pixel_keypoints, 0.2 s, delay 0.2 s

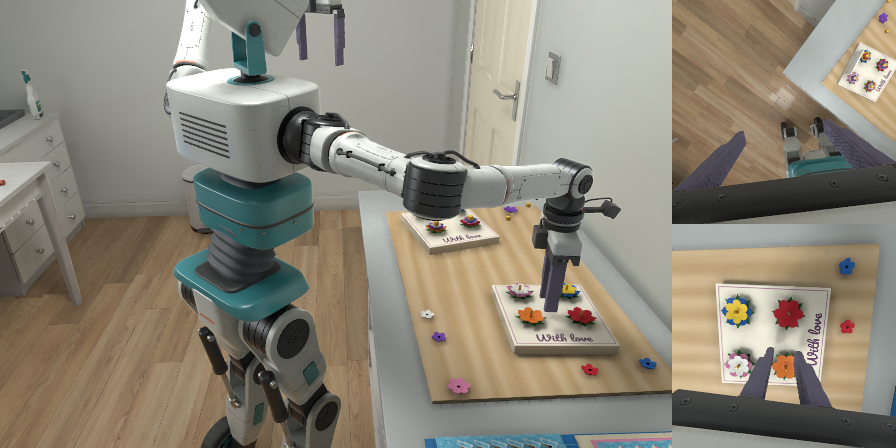R 420 148 1062, 5 88 47, -15 47 -87, 33. L -42 -456 1476, 3 89 46, 73 30 -62, 128. Base. Camera 1560, -3 -89 -46

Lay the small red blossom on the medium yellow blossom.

R752587429739654433743682431 L482182500 B500500500
